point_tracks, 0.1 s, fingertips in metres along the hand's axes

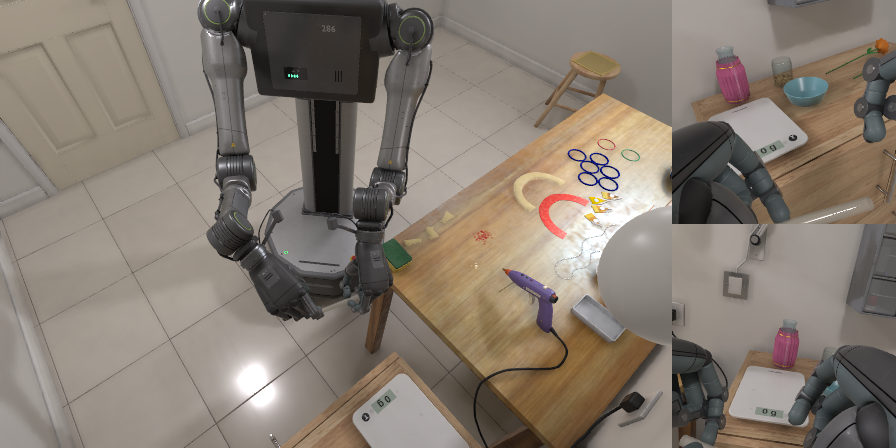R -48 179 911, 52 51 68, 43 54 -73, 30, tips 19 23 128, 19 89 130, 8 52 89, -12 48 79, -25 47 71. L 32 190 963, -40 70 59, -45 -71 54, 0, tips 20 -43 128, 22 -65 130, 8 -54 75, -12 -51 67, -26 -50 61. Camera 1052, 0 -61 -79
0: (281.4, 279.8, 0.829)
1: (309.6, 294.4, 0.929)
2: (318.1, 309.2, 0.893)
3 thumb: (0.019, 0.023, 0.128)
4 index: (0.019, 0.089, 0.130)
5 middle: (0.008, 0.052, 0.089)
6 ring: (-0.012, 0.048, 0.079)
7 little: (-0.025, 0.047, 0.071)
10: (370.5, 270.8, 0.892)
11: (346.3, 298.8, 0.969)
12: (350.1, 305.6, 0.958)
13 thumb: (0.020, -0.043, 0.128)
14 index: (0.022, -0.065, 0.130)
15 middle: (0.008, -0.054, 0.075)
16 ring: (-0.012, -0.051, 0.067)
17 little: (-0.026, -0.050, 0.061)

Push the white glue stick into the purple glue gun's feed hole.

0: (285.4, 281.6, 0.838)
1: (313.2, 296.6, 0.936)
2: (320.9, 310.7, 0.902)
3 thumb: (0.019, 0.026, 0.128)
4 index: (0.019, 0.084, 0.130)
7 little: (-0.026, 0.047, 0.071)
10: (370.5, 270.8, 0.892)
11: (346.2, 298.8, 0.969)
12: (350.1, 305.7, 0.958)
13 thumb: (0.021, -0.051, 0.124)
14 index: (0.023, -0.057, 0.126)
15 middle: (0.008, -0.053, 0.075)
17 little: (-0.026, -0.049, 0.061)
